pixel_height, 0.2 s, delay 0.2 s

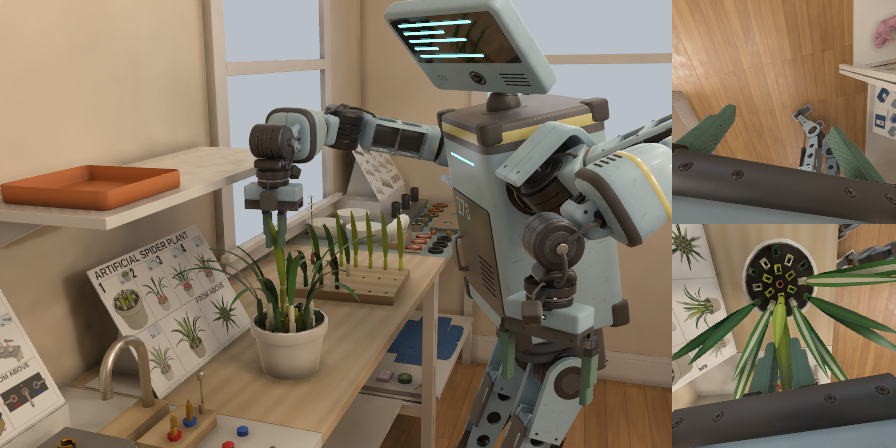R -131 373 1348, 0 100 2, 98 1 -22, 15. L 292 459 886, 1 100 -2, -71 2 71, 110. Base. Camera 686, 0 24 97, 100 2 0

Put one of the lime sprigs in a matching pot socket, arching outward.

R275245305500500500493 L544381227
